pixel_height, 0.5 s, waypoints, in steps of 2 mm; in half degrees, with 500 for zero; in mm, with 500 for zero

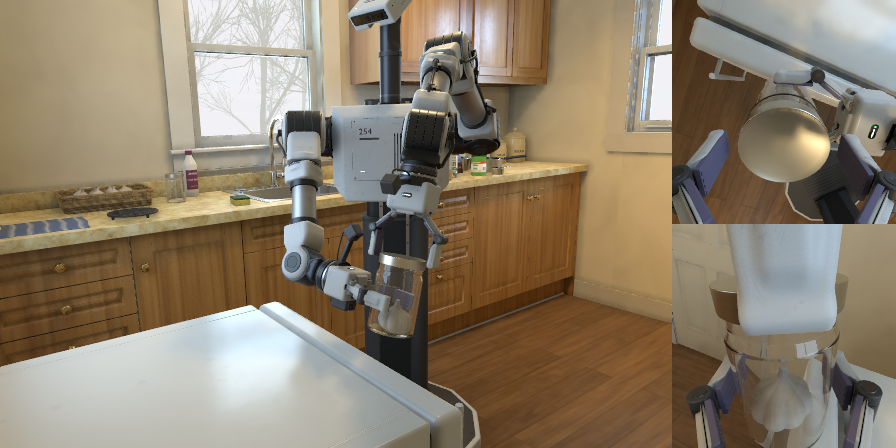R 96 296 782, 76 12 -64, -60 -25 -76, 77. L 103 230 797, -20 97 -16, -80 -7 59, 96. Camera 1234, -1 20 98, 100 3 0

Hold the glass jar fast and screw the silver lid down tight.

R398301469500500500490 L401260502499500500442
